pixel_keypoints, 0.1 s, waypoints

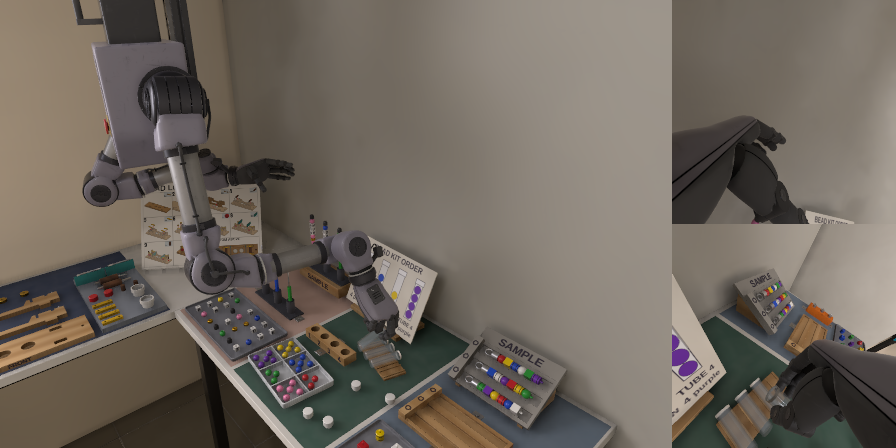R 107 253 1141, -3 80 60, 64 47 -61, 16, tips 14 30 124, 22 61 126, 5 61 126, -12 41 58, -27 38 53. L -182 -142 1455, 76 43 -49, -64 62 -45, 96, tips 15 12 123, 26 -105 124, 5 -106 125, -16 -106 121, -40 -102 103. Base. Camera 1560, -3 -91 -41

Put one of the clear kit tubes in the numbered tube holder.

R530594497524631509531637521t502513496i499492498m500494497r500501498l500501498 L414408500427446500453414500t500500500r500500500 B500500500
